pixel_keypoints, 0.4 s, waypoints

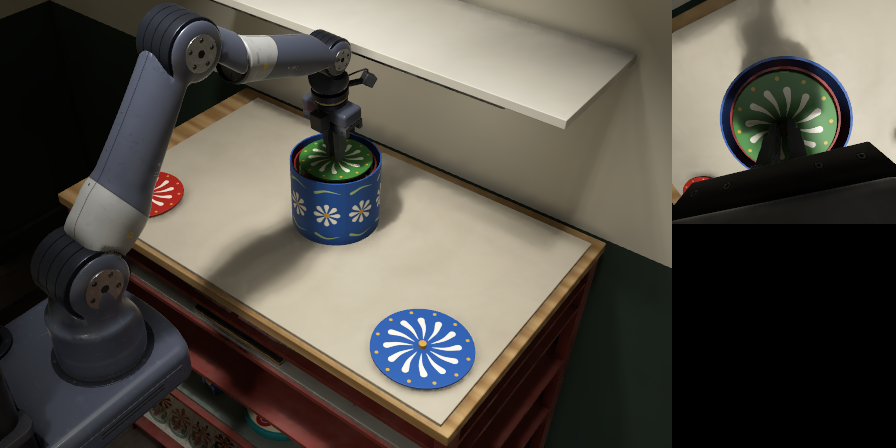R -1 -141 1530, 7 72 69, 74 43 -52, 12. Base. Camera 1038, 0 -77 -64

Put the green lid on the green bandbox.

R495320503494392502504399504 B500500500
